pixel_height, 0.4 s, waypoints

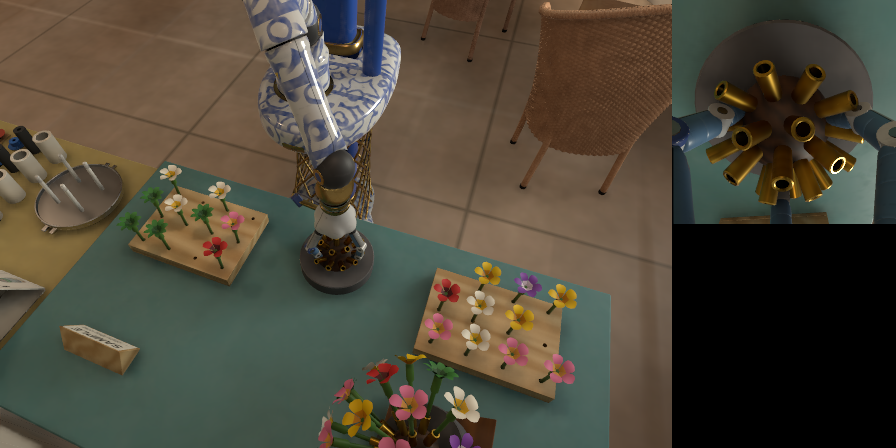R -12 802 524, 0 100 -1, 85 1 53, 74, tips 0 -43 147, 34 26 146, -43 20 147. Base. Camera 867, -1 81 59, 100 1 0

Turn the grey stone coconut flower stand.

R335246065500507500505t500492500i510500500m499505500 B500500500
